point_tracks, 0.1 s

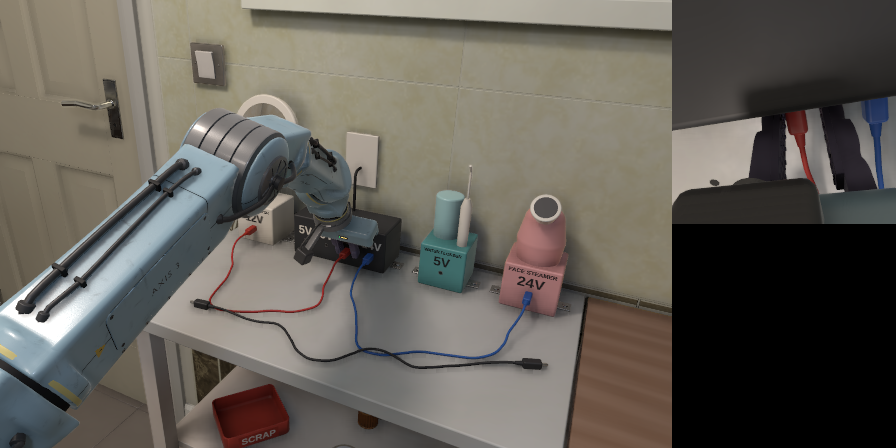R 12 47 1047, 18 64 75, 90 20 -39, 22. Base. Camera 522, 2 -91 -42
0: (329.3, 206.3, 0.958)
1: (331.6, 244.9, 1.056)
2: (351.0, 249.7, 1.039)
base: (0.000, 0.000, 0.000)

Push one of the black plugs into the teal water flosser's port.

0: (326.2, 203.2, 0.952)
1: (329.8, 242.3, 1.050)
2: (349.0, 247.4, 1.033)
